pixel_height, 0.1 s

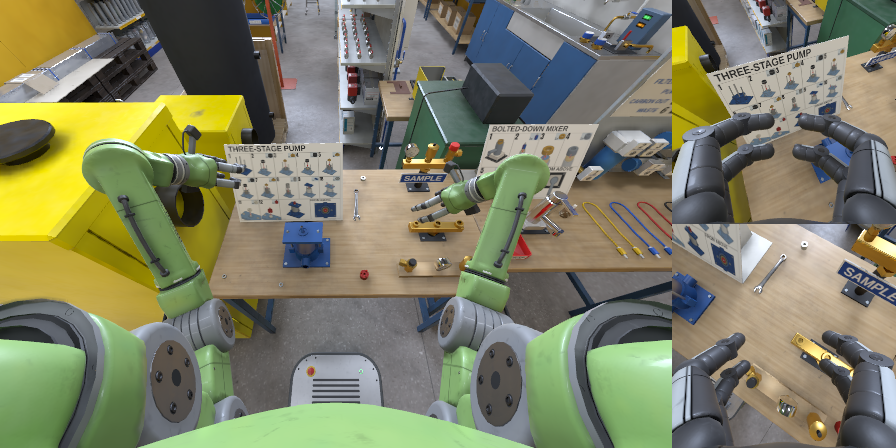R 282 519 427, -29 87 41, 82 0 57, 86, tips 19 -51 147, 18 51 147, -18 51 147, -18 -50 147. L -280 409 457, 27 66 70, 93 2 -37, 23, tips 18 22 130, 18 -17 130, -18 -18 129, -18 17 129. Base. Head 0 55. Camera 752, 0 82 57, 100 0 0

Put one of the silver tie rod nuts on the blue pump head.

R429205233500500499501t500500500i500500500m500501500r500499500 L234180328494518511499t500498501i500497501m500498501r500503501 B500500500
